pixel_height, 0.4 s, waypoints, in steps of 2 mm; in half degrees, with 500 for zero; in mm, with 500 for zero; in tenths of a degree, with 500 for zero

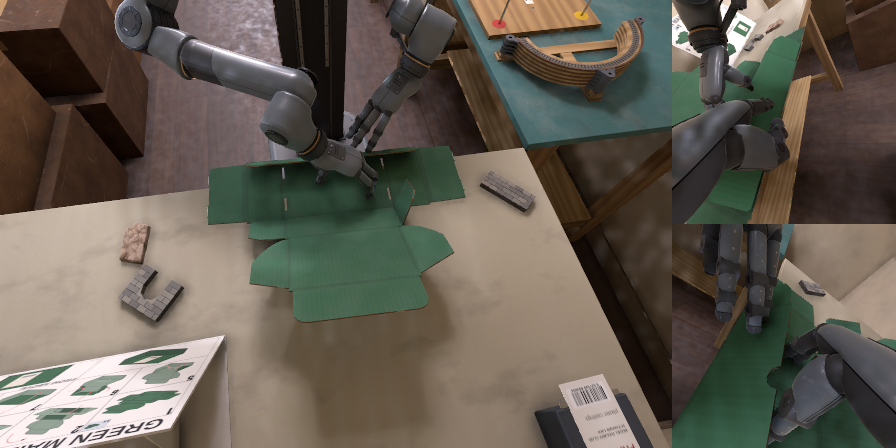R 22 703 475, 1 100 -2, 100 -2 -7, 91, tips 17 -6 124, 28 100 125, 6 102 124, -18 102 121. L 111 687 628, 0 100 0, 71 0 70, 49, tips 35 -81 93, 33 -138 102, 6 -154 101, -20 -132 110. Base. Camera 1520, 1 89 46, 100 -1 0

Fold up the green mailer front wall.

R342180405501500503498t501500500i500500500m500498501r500500500 L398105416499510502501t500500500i500498497m500500500r500496496 B500500500
